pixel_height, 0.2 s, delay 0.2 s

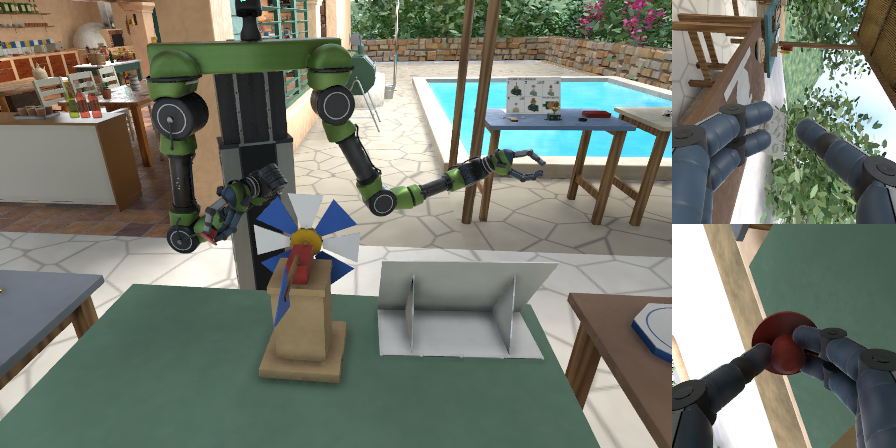R -337 499 985, -53 61 -59, 32 79 53, 15, tips 0 -16 145, 12 15 147, -12 17 146. L 672 464 1349, 90 6 -43, 4 -100 -7, 17, tips 0 18 145, 12 -17 147, -12 -16 146. Base. Camera 797, -1 44 90, 100 2 0

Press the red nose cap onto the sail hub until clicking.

R248220303478471516485t500507498i500493497m500493498 L538167334500500500501t500500500i500500500m500500500 B500500500
